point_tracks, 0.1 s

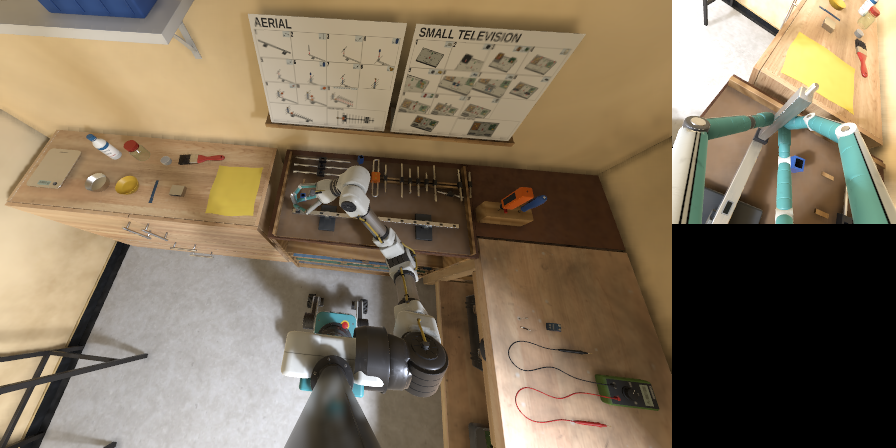R -156 -92 886, -76 14 64, 10 -94 33, 5, tips 0 -19 197, 4 2 199, -2 2 199. Base. Camera 933, 0 -36 -93
0: (317.0, 193.0, 0.809)
1: (295.1, 202.7, 0.882)
2: (296.1, 197.0, 0.890)
3: (0.000, -0.019, 0.197)
4: (0.004, 0.002, 0.199)
5: (-0.002, 0.002, 0.199)
base: (0.000, 0.000, 0.000)

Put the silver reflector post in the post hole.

0: (317.1, 193.8, 0.815)
1: (294.2, 210.3, 0.878)
2: (297.5, 191.2, 0.905)
3: (0.000, 0.020, 0.179)
4: (-0.047, -0.027, 0.161)
5: (0.046, -0.027, 0.162)
